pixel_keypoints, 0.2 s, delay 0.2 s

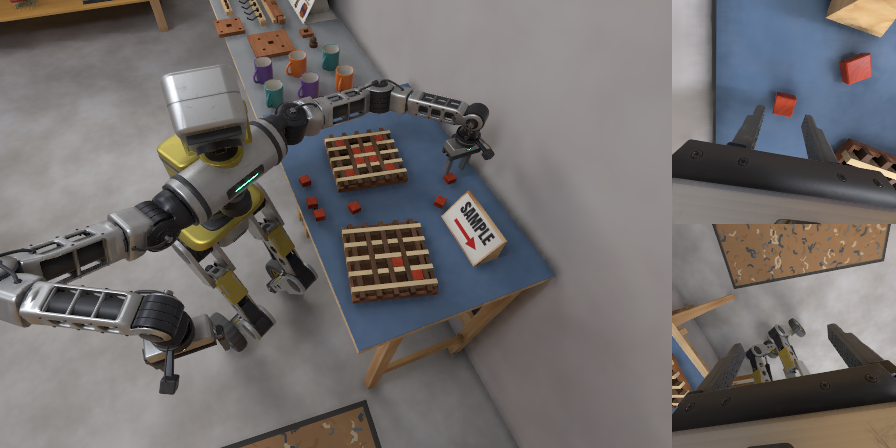R -281 260 770, -3 56 83, -94 28 -22, 110. L 384 -182 1252, -3 56 83, -92 30 -24, 50. Base. Camera 983, 3 -56 -83

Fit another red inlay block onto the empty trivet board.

R341664500 L626379510606423510624415509 B500500500
